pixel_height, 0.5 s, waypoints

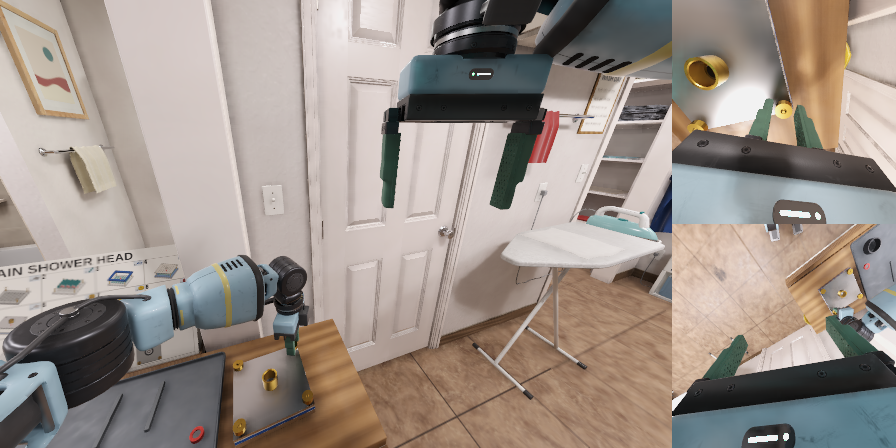R 117 60 236, 0 100 0, -100 0 3, 110. L -111 498 426, 0 100 0, 8 0 100, 30. Base. Camera 547, 0 36 93, 100 0 0

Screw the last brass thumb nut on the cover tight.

L292343048500385500500 B500500500
